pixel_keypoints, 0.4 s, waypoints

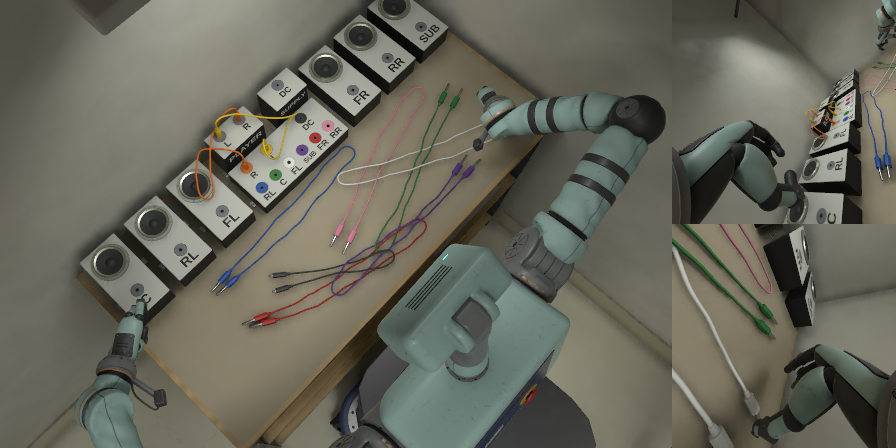R 381 -280 1552, 47 8 88, -43 -85 31, 47, tips 13 -1 104, 12 80 105, 6 37 62. L -353 176 1202, 2 -18 98, -4 98 18, 12, tips 14 -22 90, 14 -57 91, 5 -37 62. Base. Camera 1421, 0 -34 -94

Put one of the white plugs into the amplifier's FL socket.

R646306503665341505650302503t500500500i500499500 L288674500t500500500i500499500m500500499 B500500500
